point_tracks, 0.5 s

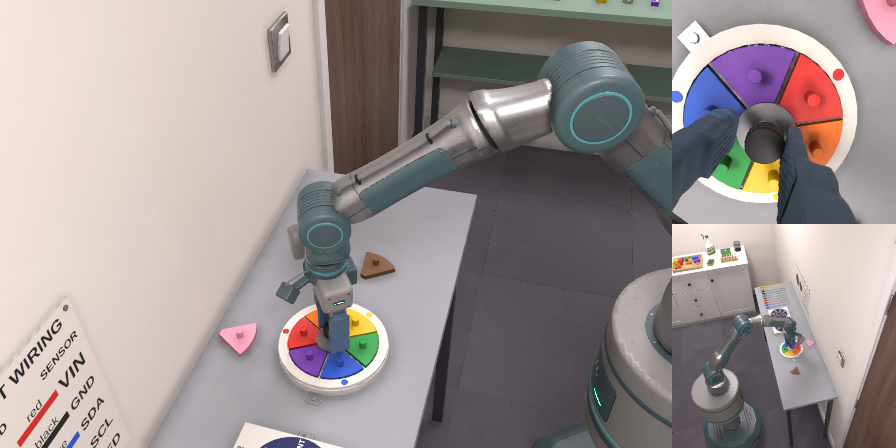R -12 164 1124, 2 70 71, -32 -67 67, 40. Camera 910, -4 -76 -65
0: (325.6, 274.7, 1.039)
1: (333.8, 335.5, 1.104)
2: (322.5, 308.0, 1.144)

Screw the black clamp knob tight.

0: (318.4, 275.8, 1.044)
1: (338.5, 332.4, 1.112)
2: (306.3, 321.4, 1.133)
